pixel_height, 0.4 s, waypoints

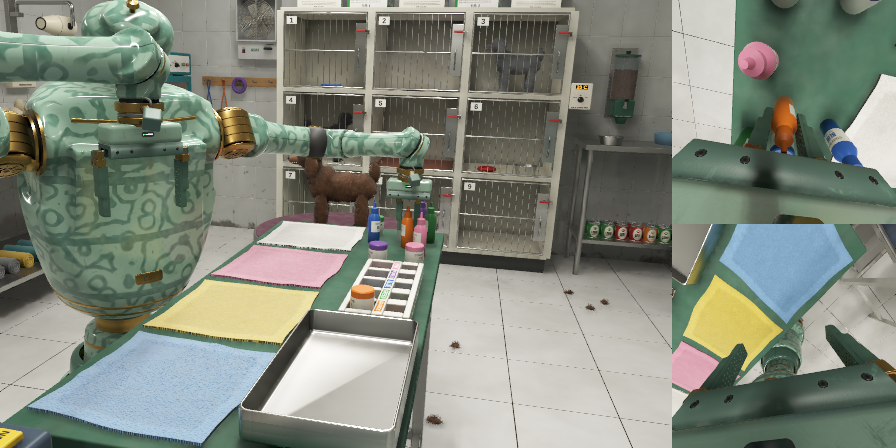R -286 193 881, 0 100 0, -75 0 -66, 110. L 196 368 1494, 1 100 -1, -98 1 22, 31. Base. Camera 430, 1 24 97, 100 -3 0

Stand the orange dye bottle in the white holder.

R143202237 L408191151500500500498 B500500500
